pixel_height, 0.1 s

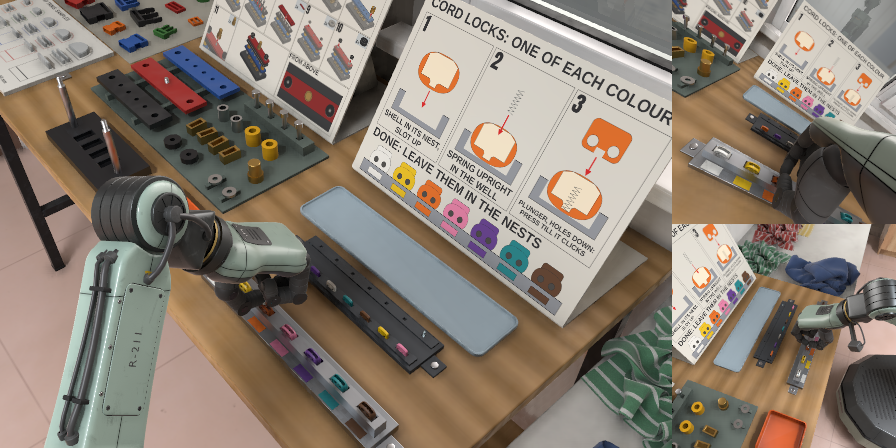R -94 670 551, 0 100 0, 84 0 54, 0, tips 22 47 129, 25 63 131, 8 52 83, -13 50 73. Base. Camera 713, -1 70 72, 100 1 0

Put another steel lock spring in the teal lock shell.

R270297050500500500501t501502499i501498498m500500500r500500501 B500500500
